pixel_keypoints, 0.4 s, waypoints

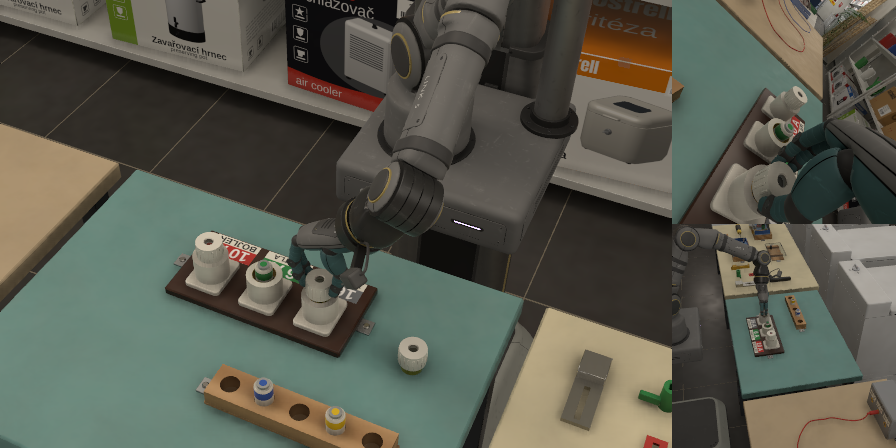R -21 71 1155, -1 72 69, -79 -43 43, 26, tips 11 19 104, 19 57 105, 4 58 105. Base. Camera 1775, 0 -72 -69

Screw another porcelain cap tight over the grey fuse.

R481478500484600499481571501t504523494i498488496m500492498 B500500500
